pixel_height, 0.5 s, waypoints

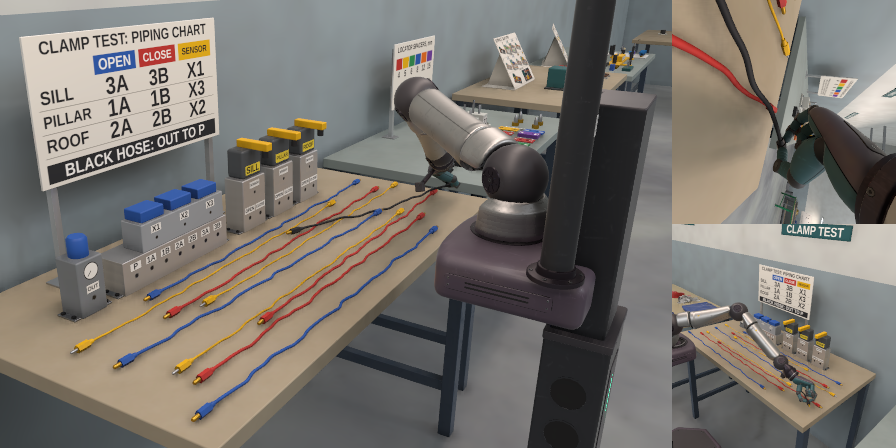R 359 625 1927, 67 64 37, -48 0 88, 2, tips 18 34 107, 18 59 108, 6 45 63, -10 43 55, -22 42 51. Base. Camera 671, 1 37 93, 100 -2 0

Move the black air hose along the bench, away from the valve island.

R451197005498501503498t502517489i504484489m500500500r500500500l501500500 B500500500
